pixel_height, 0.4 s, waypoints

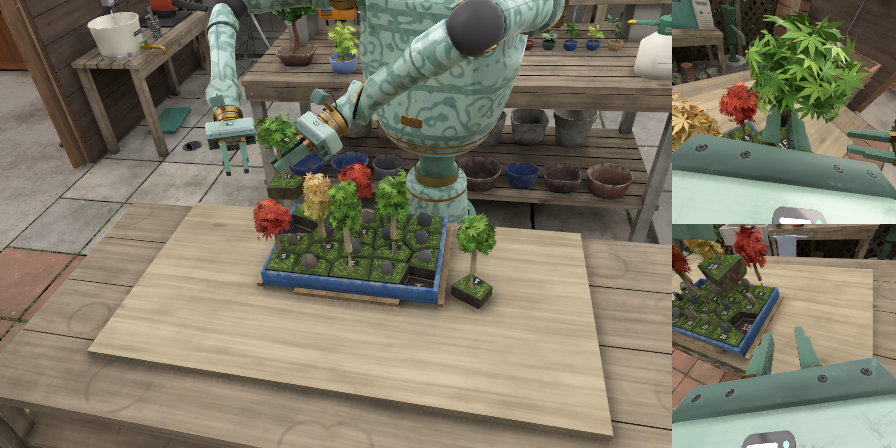R -284 637 1045, 18 48 -86, -97 -7 -24, 30. L -164 554 914, -82 33 -47, -50 0 87, 10. Base. Camera 794, -5 62 79, 100 9 0

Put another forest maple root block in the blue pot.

R236167157 L289182182501498501499 B500500500
